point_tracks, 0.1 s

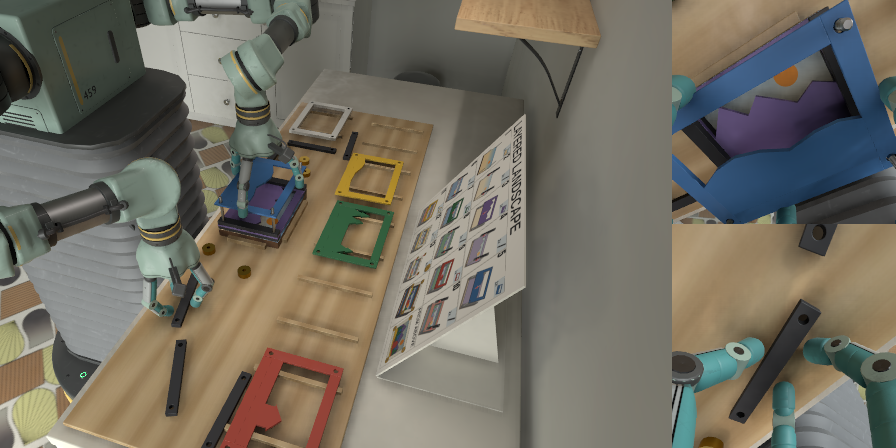R -265 126 832, -4 75 66, -100 -8 3, 34, tips 0 -25 147, 21 12 147, -22 12 147. L -149 -74 962, -3 75 66, -28 63 -73, 140, tips 0 80 147, 68 -36 147, -68 -36 147. Base. Camera 1499, 3 -75 -66
0: (165.2, 246.7, 0.753)
1: (194.5, 298.8, 0.831)
2: (163.2, 296.2, 0.833)
3: (0.000, -0.025, 0.147)
4: (0.021, 0.012, 0.147)
5: (-0.022, 0.012, 0.147)
10: (254.1, 131.5, 0.883)
11: (242.0, 209.8, 0.903)
12: (274.2, 163.2, 1.020)
13: (0.000, 0.080, 0.147)
14: (0.068, -0.036, 0.147)
15: (-0.068, -0.036, 0.147)
base: (0.000, 0.000, 0.000)

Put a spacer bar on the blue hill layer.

0: (165.2, 246.7, 0.753)
1: (194.6, 298.9, 0.831)
2: (163.1, 296.2, 0.833)
4: (0.021, 0.013, 0.147)
10: (255.2, 137.8, 0.891)
11: (244.8, 212.7, 0.918)
12: (273.6, 170.3, 1.023)
13: (0.000, 0.077, 0.148)
14: (0.048, -0.032, 0.151)
15: (-0.047, -0.031, 0.151)
